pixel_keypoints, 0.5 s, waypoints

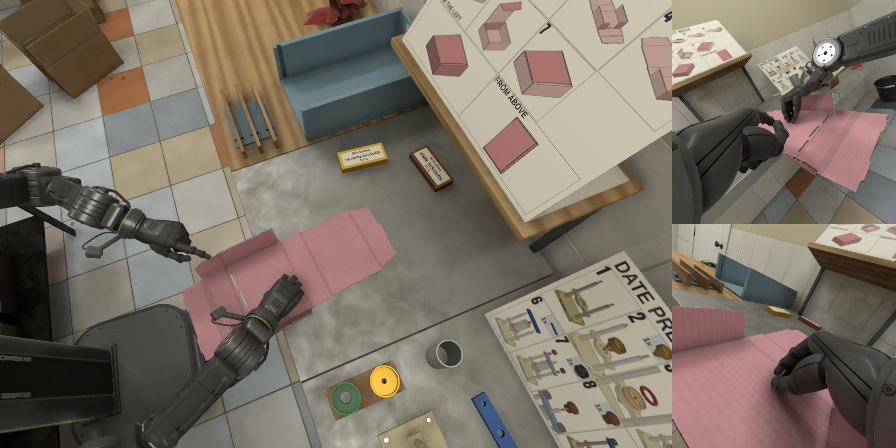R -122 138 820, -2 -6 100, 65 -76 -3, 1, tips 14 34 105, 18 48 105, 4 48 105, -10 48 102, -23 50 91. L -328 79 786, 34 64 69, -93 12 35, 0, tips 27 -68 78, 12 -99 98, 5 -34 54, -9 -32 50, -18 -31 45. Base. Camera 1641, -2 -40 -92

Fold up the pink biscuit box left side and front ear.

R439609519440601516453579516t490477500i500500500m500500500r500500500l500500501 L318502607347552594353553593i500500500m500500500r500500500l500500500 B500500500
